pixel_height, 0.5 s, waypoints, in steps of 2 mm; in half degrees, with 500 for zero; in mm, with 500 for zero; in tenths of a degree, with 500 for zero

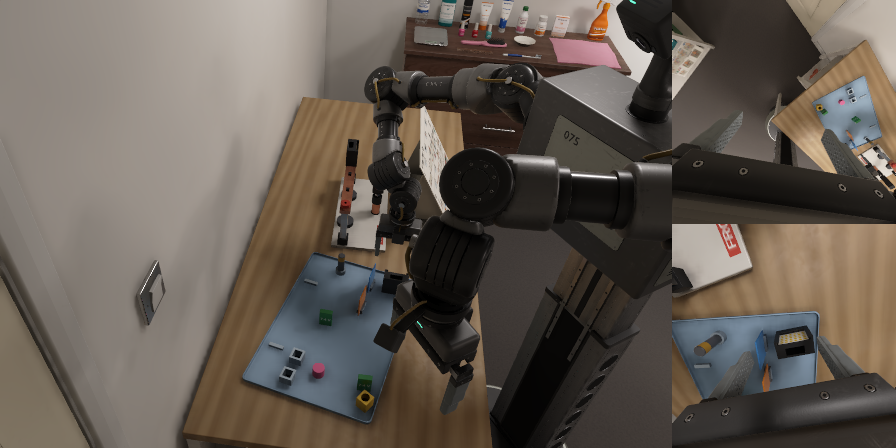R 214 1050 1083, -1 100 -1, 98 1 -18, 88. L 144 614 418, 0 100 0, -46 0 89, 110. Base. Camera 1952, 3 66 75, 100 -5 0

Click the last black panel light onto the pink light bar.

R396270431500502500500 L422366669500500500500 B500500500
